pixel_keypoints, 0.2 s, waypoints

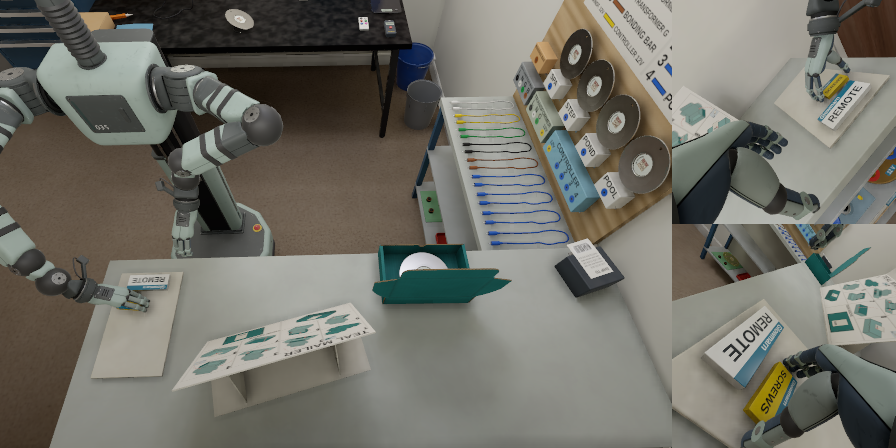R -604 227 1016, 0 50 86, 100 6 -3, 81, tips 13 -10 103, 18 88 105, 3 90 105, -11 90 102. L -430 47 1001, -11 51 86, 9 -85 52, 65, tips 13 -1 104, 18 -78 105, 3 -78 105, -10 -79 102. Base. Camera 1874, 0 -50 -86

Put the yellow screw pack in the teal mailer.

R273592504279612503311616503t500498499i500502500m500499500r500500500 L339491500357502502347544498t500500500i500500500m500500500r500500500 B500500500
